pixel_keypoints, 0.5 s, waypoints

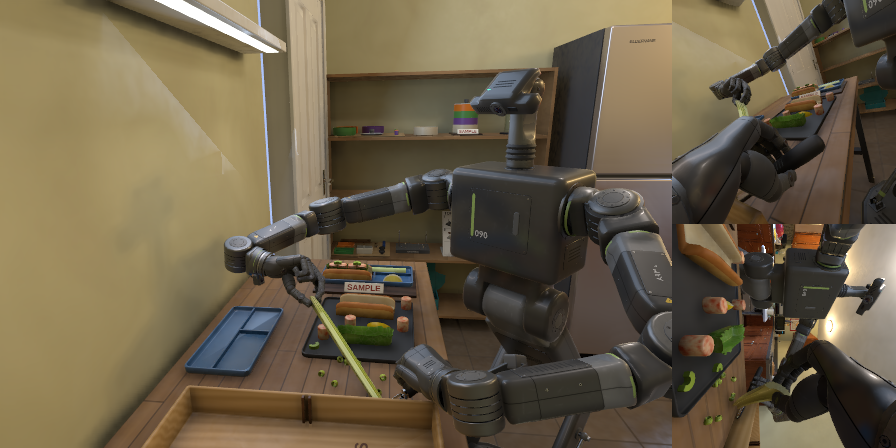R -51 169 948, 49 67 -56, 87 -42 25, 7, tips 15 33 124, 23 56 125, 6 55 126, -10 43 56, -22 42 51. L 168 297 791, 6 64 76, 48 65 -59, 19, tips 15 -30 123, 22 -65 126, 4 -64 126, -11 -64 122, -24 -51 106. Base. Camera 1404, -2 -97 -26

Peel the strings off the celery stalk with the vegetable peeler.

R454553500473613502481605498t500513496i499496498m500495498r500500500l500500500 L584667505582715510574698499t501473490i499512496m500509496r500506498l500500500 B500500500
